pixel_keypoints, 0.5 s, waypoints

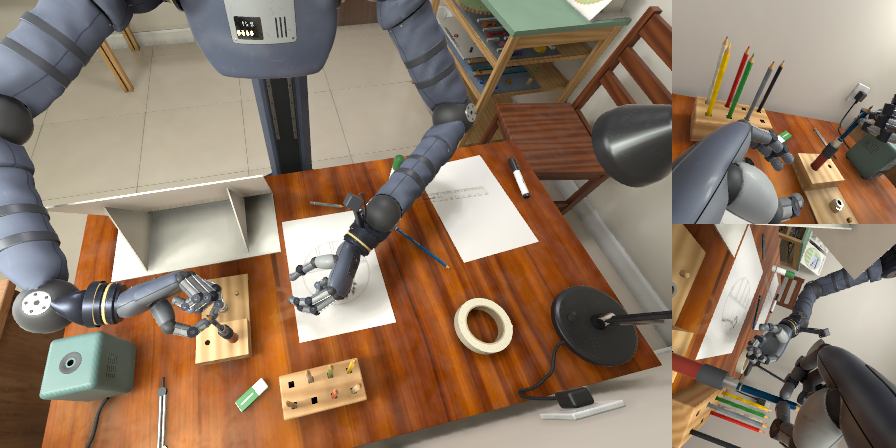R -193 157 522, 79 60 8, 53 -75 40, 0, tips 18 36 106, 19 54 108, 7 44 68, -10 41 60, -21 40 55. L -77 124 627, -91 32 28, -14 -85 50, 33, tips 15 -23 124, 24 -71 125, 6 -71 125, -10 -40 66, -21 -39 60. Base. Camera 708, 3 -51 -86

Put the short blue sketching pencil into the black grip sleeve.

R320580513376654511386634514t500503499i500497498m500500500r500500499l500500500 L516569500459573502461616498t500500500i500500500m500501500r500500501l500500501 B500500500
